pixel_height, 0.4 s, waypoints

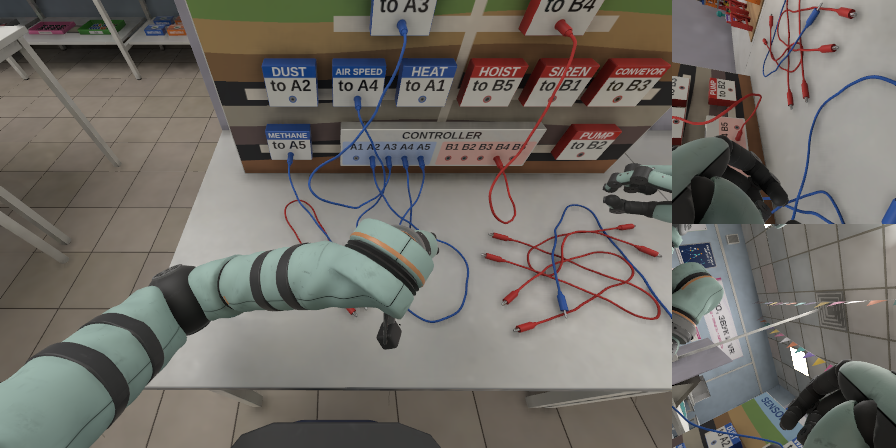R 307 247 229, -68 50 54, -61 -79 -4, 7, tips 15 26 90, 15 54 91, 5 36 62. L 95 390 234, -21 86 46, -91 0 -41, 6, tips 14 -26 90, 15 -53 91, 6 -36 62. Base. Head 0 41. Camera 507, 0 80 60, 100 0 0

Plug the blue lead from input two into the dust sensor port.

R599191259500500500499t500500500i500500500m500500500 L386284000500500500501t500500500i500500500m500500500 B500500500 E501500
